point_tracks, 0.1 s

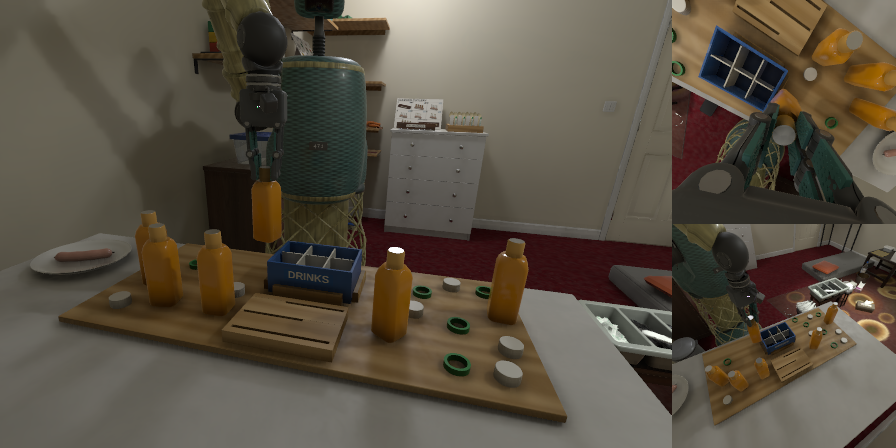R -140 -110 689, -4 95 32, -100 -3 -2, 24. Camera 373, 3 -95 -32
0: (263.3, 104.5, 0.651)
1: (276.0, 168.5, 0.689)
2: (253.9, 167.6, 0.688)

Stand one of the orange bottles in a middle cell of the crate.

0: (286.6, 103.1, 0.625)
1: (292.9, 169.2, 0.664)
2: (282.2, 169.1, 0.662)
